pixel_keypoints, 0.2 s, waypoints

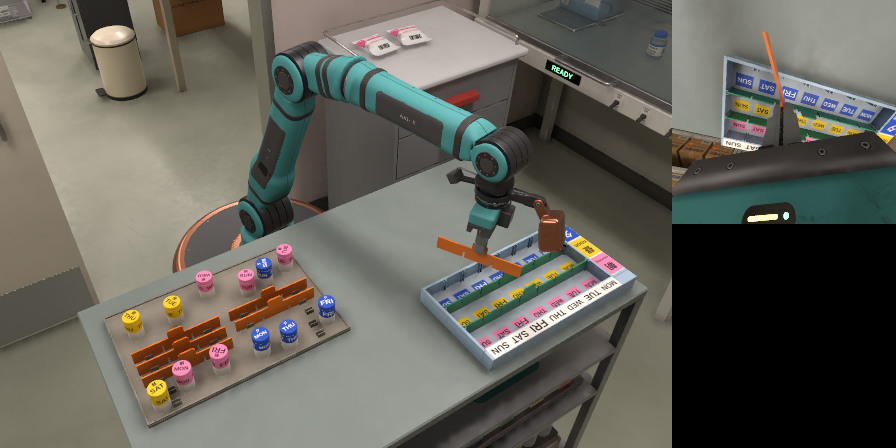R 292 44 1261, -1 75 67, 48 -58 66, 2. Base. Camera 1869, -2 -76 -65

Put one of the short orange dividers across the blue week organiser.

R686455510672526512675520508 B500500500
